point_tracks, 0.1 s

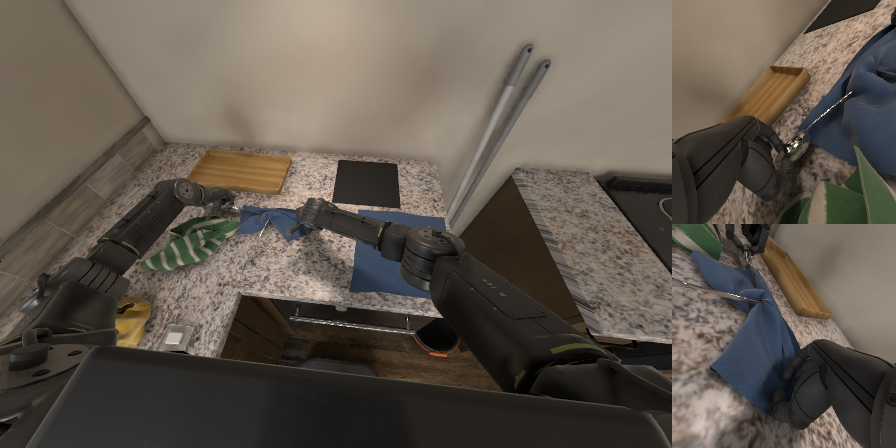R -107 11 763, -1 58 81, -43 -73 52, 6, tips 14 26 91, 15 53 92, 5 36 62, -8 34 55, -18 33 50. L -372 -51 777, 0 58 81, -34 76 -55, 0, tips 16 -33 91, 17 -45 91, 6 -38 53, -8 -36 47, -18 -35 43. Base. Head 6 54. Camera 1540, 0 -58 -81
0: (299.2, 203.1, 0.666)
1: (305.0, 229.0, 0.757)
2: (302.2, 223.3, 0.770)
3: (0.014, 0.026, 0.091)
4: (0.015, 0.053, 0.092)
5: (0.005, 0.036, 0.062)
6: (-0.008, 0.034, 0.055)
7: (-0.018, 0.033, 0.050)
10: (212.2, 183.0, 0.680)
11: (225.9, 210.4, 0.772)
12: (229.4, 206.2, 0.783)
13: (0.016, -0.033, 0.091)
14: (0.017, -0.045, 0.091)
15: (0.006, -0.038, 0.053)
16: (-0.008, -0.036, 0.047)
17: (-0.018, -0.035, 0.043)
base: (0.000, 0.000, 0.000)
head: (0.100, 0.948)

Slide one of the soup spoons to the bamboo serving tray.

0: (299.4, 203.5, 0.667)
1: (305.3, 229.4, 0.758)
2: (302.4, 223.6, 0.772)
3: (0.014, 0.025, 0.091)
5: (0.005, 0.037, 0.063)
6: (-0.009, 0.034, 0.056)
7: (-0.018, 0.033, 0.051)
10: (211.7, 182.8, 0.679)
11: (225.6, 210.2, 0.771)
12: (229.0, 206.0, 0.782)
13: (0.016, -0.037, 0.089)
14: (0.017, -0.039, 0.087)
16: (-0.009, -0.036, 0.046)
